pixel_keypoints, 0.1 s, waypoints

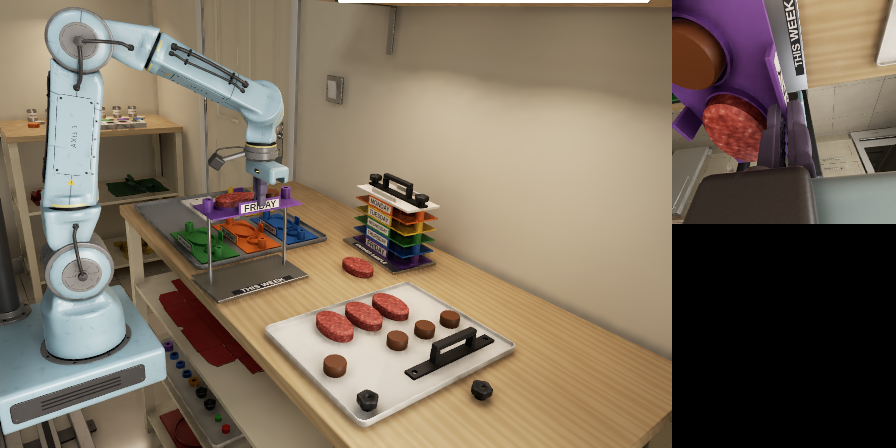R -161 -53 1064, -7 93 35, 61 32 -72, 3. Base. Camera 546, 6 -93 -36

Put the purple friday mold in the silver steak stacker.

R424421520421499518425503522 B500500500
